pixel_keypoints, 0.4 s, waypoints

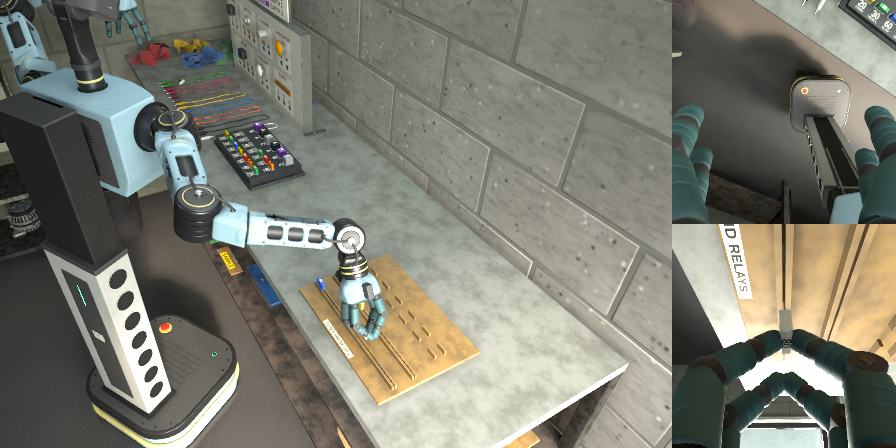R 70 233 1142, 21 94 25, 87 -30 39, 1, tips 19 -7 130, 19 10 131, -19 4 130, -19 -5 130. L -639 -580 1616, -1 78 63, 86 32 -39, 112, tips 19 66 131, 19 -66 131, -19 -66 131, -19 66 131. Base. Camera 1828, 1 -78 -63

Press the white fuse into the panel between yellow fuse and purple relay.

R521559474529639476535635474t500530479i500456463m500460463r500539464
